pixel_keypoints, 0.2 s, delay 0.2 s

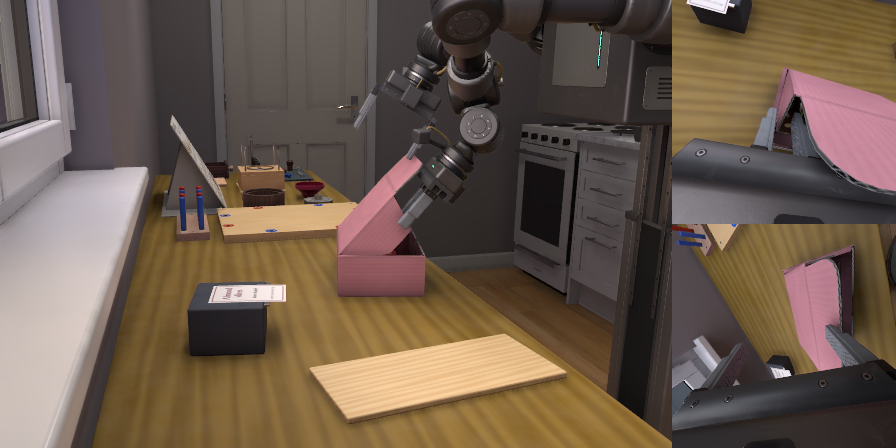R 96 -169 1240, -50 84 21, 86 49 10, 110. L 125 -9 1147, -64 75 18, -3 -26 97, 22. Camera 1206, 0 -97 -23

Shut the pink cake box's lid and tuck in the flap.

R579291500518345499576397500 L611389440576476449582487448
